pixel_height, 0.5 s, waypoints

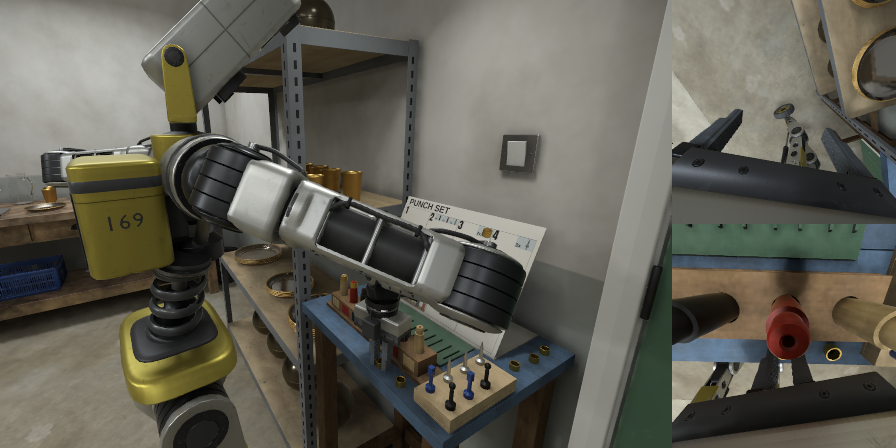R 87 475 602, -1 100 0, 71 0 -70, 18. L -454 338 1020, 0 100 0, 100 0 -8, 110. Base. Camera 482, 0 28 96, 100 2 0

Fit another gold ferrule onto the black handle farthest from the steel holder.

R369291115500500500482 B500500500
